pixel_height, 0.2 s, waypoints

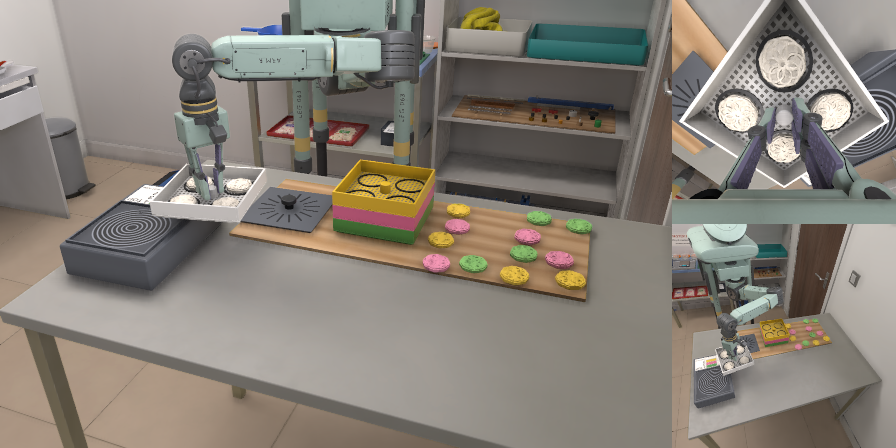R -251 517 1085, 1 100 0, -83 1 -55, 20. Base. Camera 656, -1 49 87, 100 2 0

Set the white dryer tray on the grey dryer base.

R201189131499512501496 B500500500
